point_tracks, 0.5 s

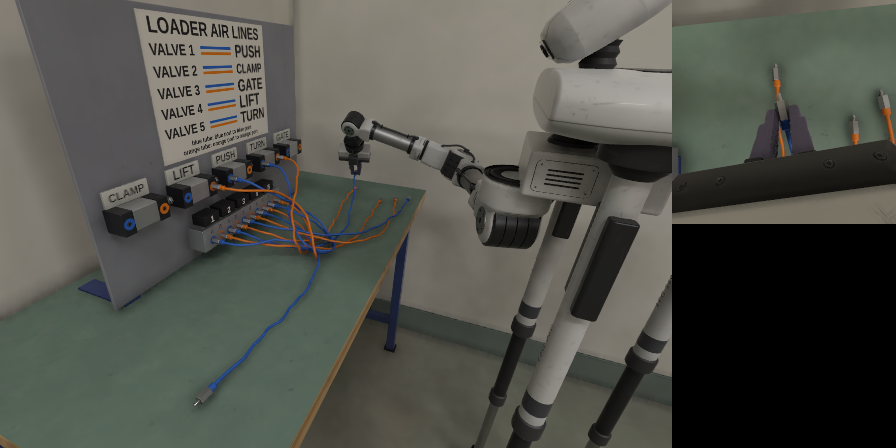R 75 -201 1329, 9 57 82, 98 11 -18, 14. Base. Camera 503, 2 -90 -44
0: (353.5, 146.6, 1.231)
1: (350.4, 169.8, 1.332)
2: (359.3, 170.5, 1.326)
base: (0.000, 0.000, 0.000)

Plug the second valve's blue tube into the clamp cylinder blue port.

0: (344.0, 126.9, 1.122)
1: (339.7, 154.0, 1.221)
2: (345.6, 154.1, 1.221)
